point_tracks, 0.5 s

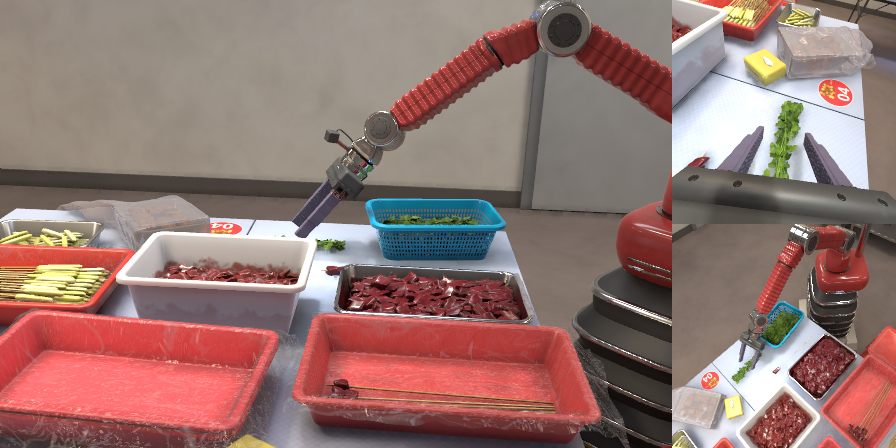R -76 5 1688, -66 73 17, -12 -33 94, 74. Camera 613, 2 -94 -33
0: (336.2, 184.4, 1.668)
1: (301.4, 232.8, 1.645)
2: (298.1, 218.6, 1.732)

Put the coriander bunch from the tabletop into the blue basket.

0: (334.2, 196.0, 1.678)
1: (299.2, 242.2, 1.666)
2: (296.8, 231.4, 1.730)
